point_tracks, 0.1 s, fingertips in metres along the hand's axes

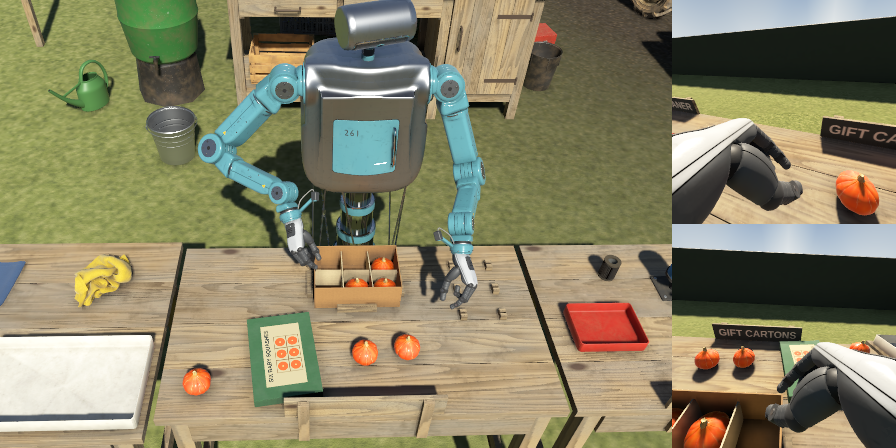R -59 109 1789, 57 70 43, -27 66 -70, 10, tips 15 29 125, 15 65 126, 7 43 74. L 317 216 1713, -50 83 25, -64 -55 54, 10, tips 15 -29 124, 15 -64 125, 7 -44 74. Base. Camera 1468, 2 -72 -69
0: (290.1, 231.8, 1.737)
1: (316.3, 256.6, 1.799)
2: (313.3, 263.7, 1.778)
3 thumb: (0.015, 0.029, 0.125)
4 index: (0.015, 0.065, 0.126)
5 middle: (0.007, 0.043, 0.074)
10: (471.4, 265.2, 1.683)
11: (443.8, 296.6, 1.722)
12: (451.9, 303.3, 1.705)
13 thumb: (0.015, -0.029, 0.124)
14 index: (0.015, -0.064, 0.125)
15 middle: (0.007, -0.044, 0.074)
base: (0.000, 0.000, 0.000)

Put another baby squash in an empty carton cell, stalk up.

0: (270.4, 229.9, 1.732)
1: (297.3, 255.0, 1.794)
2: (293.9, 262.1, 1.773)
5 middle: (0.007, 0.044, 0.074)
10: (454.1, 275.3, 1.673)
11: (427.9, 308.1, 1.708)
12: (436.3, 314.5, 1.693)
13 thumb: (0.015, -0.028, 0.124)
14 index: (0.016, -0.065, 0.125)
15 middle: (0.006, -0.044, 0.074)
